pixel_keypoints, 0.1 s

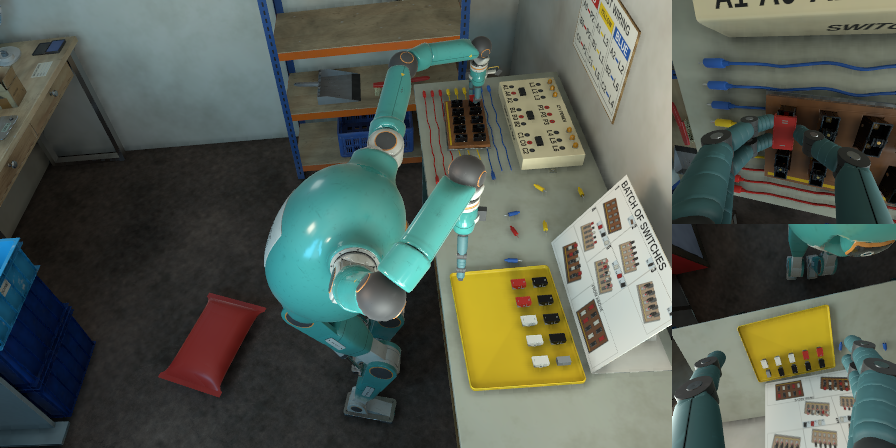R 287 54 1307, 12 66 74, 17 -75 64, 126, tips 0 -75 146, 12 74 147, -12 74 147. L 513 -470 2116, 12 52 85, -2 85 -52, 17, tips 0 17 145, 12 -16 146, -12 -17 145. Base. Camera 2188, -12 -66 -74

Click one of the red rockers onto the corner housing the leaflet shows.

R626481500 L640270505638312503636306500t500472485i500523489m500522491 B500500500
